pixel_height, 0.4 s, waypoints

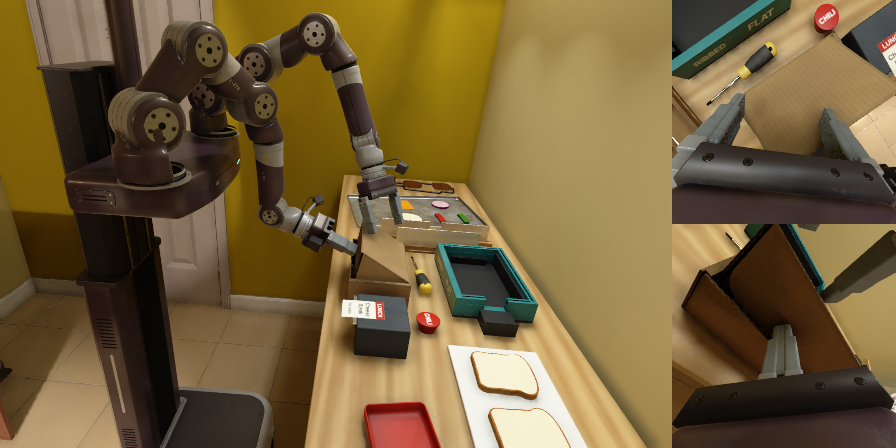R 69 500 933, 91 40 -7, 32 -82 -47, 0. L 155 441 968, 30 90 -33, -75 0 -66, 93. Base. Camera 606, 2 42 91, 100 -6 0

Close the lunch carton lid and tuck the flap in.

R345247108471488499501 L378233137501500500501 B500500500
